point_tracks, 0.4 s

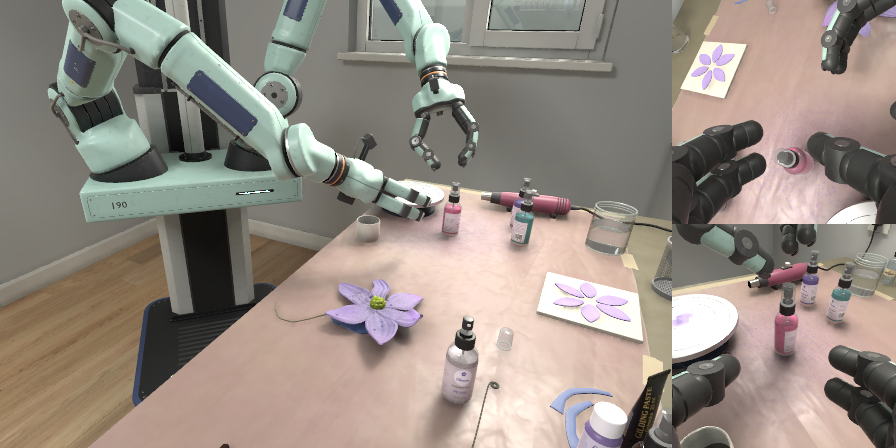R 142 -52 896, 77 25 59, 49 37 -79, 73, tips 0 -49 177, 15 47 178, -15 47 178. L 245 -142 934, 13 97 -21, -96 18 24, 35, tips 0 31 175, 15 -27 177, -15 -27 177. Camera 1180, 1 -91 -41
0: (361.1, 180.1, 0.825)
1: (390.4, 190.8, 0.933)
2: (418.0, 205.5, 0.859)
3: (0.000, -0.049, 0.177)
4: (0.015, 0.047, 0.178)
5: (-0.015, 0.047, 0.178)
10: (438.4, 106.8, 0.959)
11: (435.4, 160.1, 0.940)
12: (461.5, 154.7, 0.927)
13: (0.000, 0.031, 0.175)
14: (0.015, -0.027, 0.177)
15: (-0.015, -0.027, 0.177)

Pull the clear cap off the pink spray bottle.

0: (389.5, 188.3, 0.855)
1: (413.7, 196.7, 0.965)
2: (443.6, 210.7, 0.891)
4: (0.015, 0.048, 0.178)
5: (-0.015, 0.048, 0.178)
10: (438.5, 106.8, 0.959)
11: (434.3, 160.4, 0.941)
12: (462.7, 154.5, 0.927)
13: (0.000, 0.032, 0.177)
14: (0.015, -0.031, 0.178)
15: (-0.015, -0.031, 0.178)
